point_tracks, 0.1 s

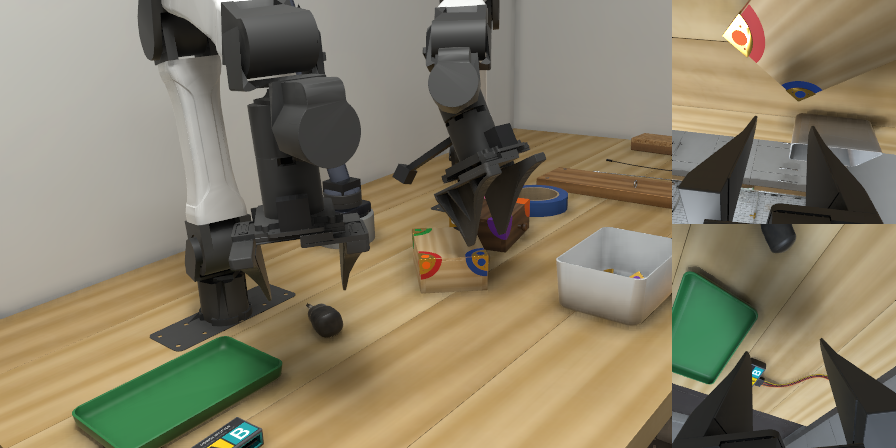R -31 62 722, 12 96 27, 99 -14 4, 75. L 192 10 904, 35 93 -9, 79 -24 56, 57. Camera 407, -7 -94 -33
0: (288.4, 169.9, 0.690)
1: (259.2, 289.4, 0.721)
2: (350.1, 276.4, 0.724)
10: (449.9, 145.0, 0.915)
11: (502.7, 223.3, 0.926)
12: (462.9, 237.9, 0.883)

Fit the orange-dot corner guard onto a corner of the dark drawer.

0: (288.5, 169.8, 0.690)
1: (259.3, 289.3, 0.720)
2: (350.2, 276.3, 0.724)
10: (450.2, 134.5, 0.911)
11: (498.6, 217.5, 0.915)
12: (449.5, 229.0, 0.885)
